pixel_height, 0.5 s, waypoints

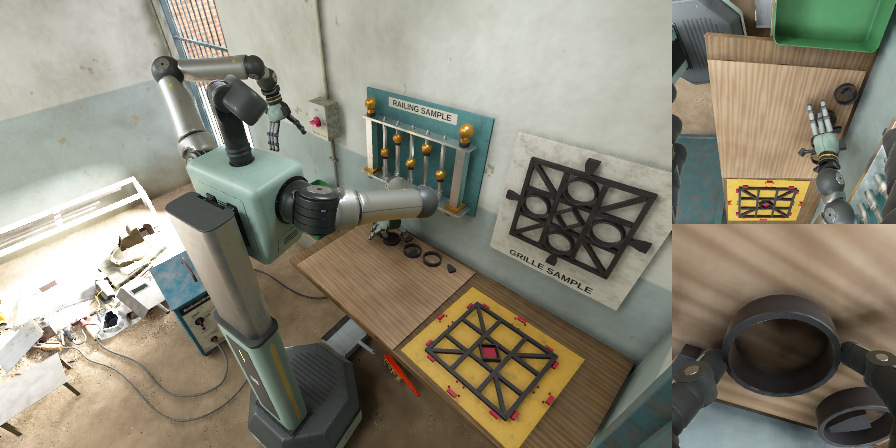R 146 1022 1143, 5 98 18, -96 0 28, 71, tips 0 -46 145, 23 91 138, 0 42 146, -23 91 138. L -247 570 1270, 17 98 -7, 74 -8 67, 126, tips 0 76 145, 23 -74 147, 0 -74 147, -23 -74 147. Base. Camera 1058, -6 63 78, 100 10 0

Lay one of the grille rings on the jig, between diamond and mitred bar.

R392234071500499500485t500512499i500487506m500482498r500487506 L288138488 B500500500
